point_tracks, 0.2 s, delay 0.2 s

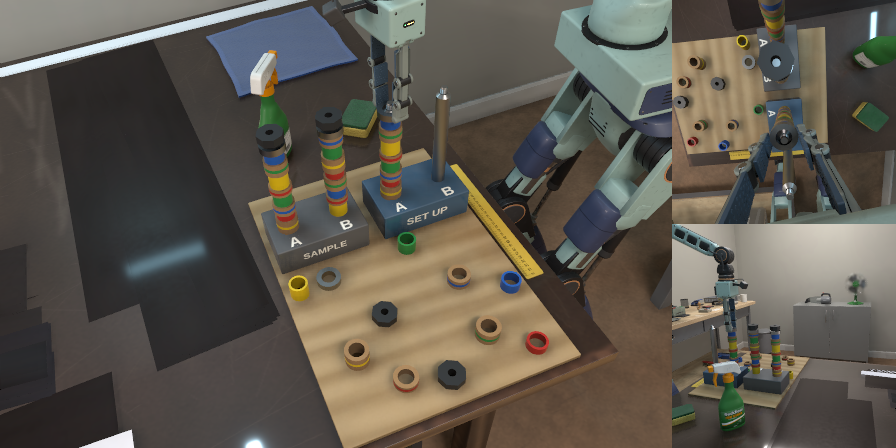R 86 -196 933, 8 68 73, -50 -61 62, 42. Camera 834, -8 -67 -74
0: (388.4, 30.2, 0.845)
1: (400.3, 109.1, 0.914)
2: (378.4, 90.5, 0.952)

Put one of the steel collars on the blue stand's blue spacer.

0: (388.4, 30.2, 0.845)
1: (403.0, 111.3, 0.910)
2: (376.0, 88.5, 0.956)
